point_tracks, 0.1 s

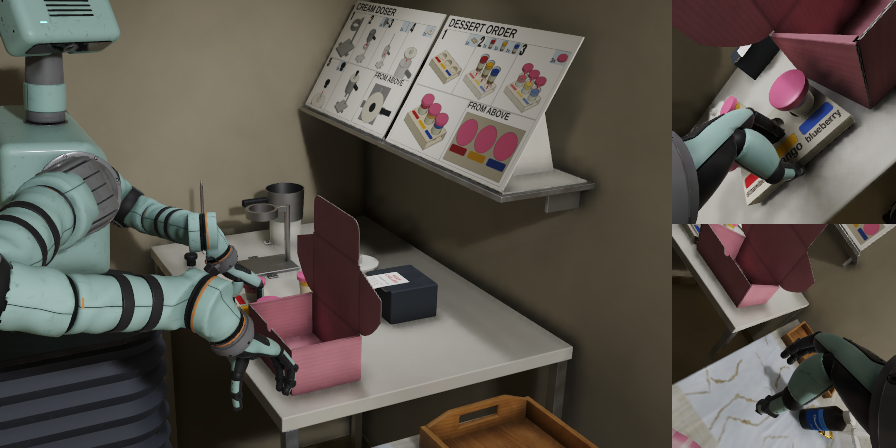R -108 244 1216, -1 95 33, 78 -20 60, 64, tips 12 1 105, 18 77 105, 3 77 105. L -186 185 1741, -10 95 29, -92 3 -40, 22, tips 12 -16 104, 18 -52 104, 4 -48 104. Base. Camera 765, 1 -94 -33
0: (257.7, 317.1, 1.177)
1: (234.8, 402.6, 1.191)
2: (283.3, 383.8, 1.241)
3: (0.012, 0.001, 0.105)
4: (0.018, 0.077, 0.105)
5: (0.003, 0.077, 0.105)
10: (248.8, 258.0, 1.707)
11: (234.9, 313.6, 1.733)
12: (254.4, 312.2, 1.750)
13: (0.012, -0.016, 0.104)
14: (0.018, -0.052, 0.104)
15: (0.004, -0.048, 0.104)
base: (0.000, 0.000, 0.000)

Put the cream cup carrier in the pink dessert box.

0: (257.7, 317.0, 1.177)
1: (235.0, 402.5, 1.191)
2: (283.3, 383.8, 1.241)
3: (0.013, 0.001, 0.104)
10: (250.1, 258.3, 1.707)
11: (237.5, 313.4, 1.735)
12: (250.3, 312.9, 1.746)
13: (0.014, -0.034, 0.100)
14: (0.017, -0.044, 0.102)
15: (0.004, -0.044, 0.103)
